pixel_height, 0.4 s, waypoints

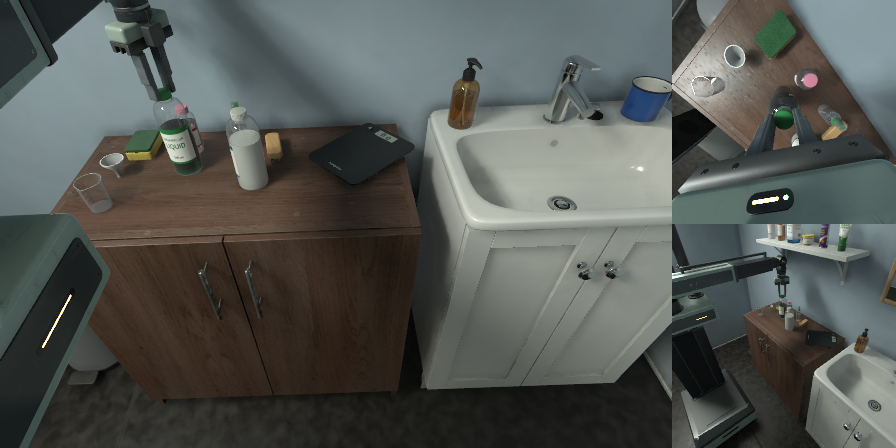R -381 384 815, 0 100 1, 46 -1 89, 32. Camera 587, -3 69 72, 100 4 0

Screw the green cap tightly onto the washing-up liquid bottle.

R160090201500594501491
